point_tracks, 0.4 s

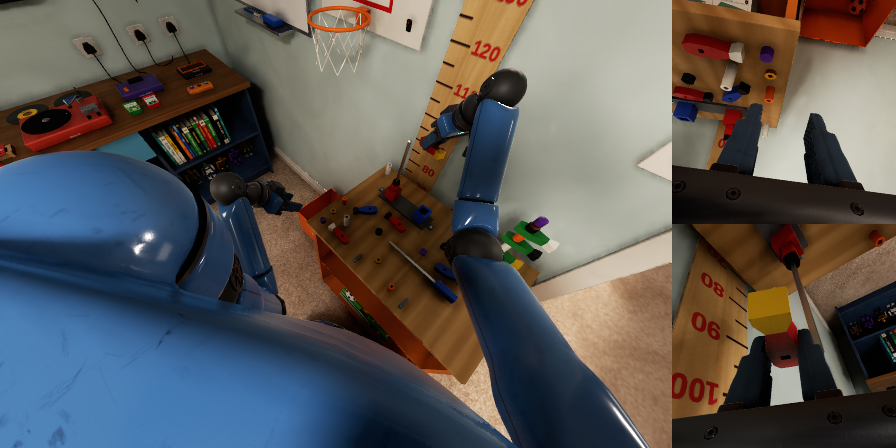R 275 -235 657, -21 10 97, -93 27 -24, 27. L -135 -68 710, 49 6 87, -64 -65 40, 40. Base. Camera 1443, 0 -53 -85
0: (461.0, 119.3, 0.541)
1: (436.5, 140.5, 0.663)
2: (423.0, 143.4, 0.652)
10: (262.4, 195.1, 0.606)
11: (286.6, 195.5, 0.723)
12: (297.4, 207.4, 0.698)
base: (0.000, 0.000, 0.000)

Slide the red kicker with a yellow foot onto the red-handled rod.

0: (453.3, 108.5, 0.538)
1: (421.3, 130.7, 0.654)
2: (416.5, 133.3, 0.647)
